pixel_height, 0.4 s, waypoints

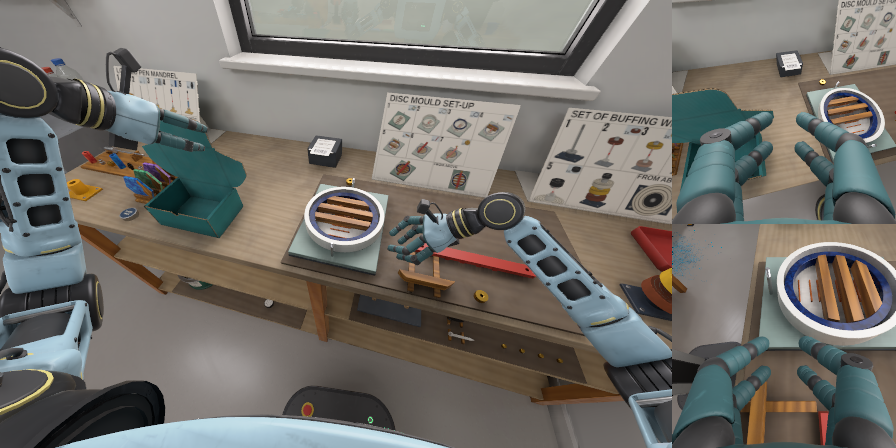R 154 453 324, -67 72 17, 25 0 97, 30, tips 19 -23 131, 19 23 131, -19 23 131, -19 -23 131. L -290 225 429, 35 64 68, 89 0 -46, 24, tips 19 20 131, 19 -20 131, -19 -20 131, -19 20 131. Base. Camera 557, 0 76 65, 100 0 0

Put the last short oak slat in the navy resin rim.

R429265097499500498499t500500500i500501500m500500500r500500500 L190134333500500500499t500500500r500500500 B500500500
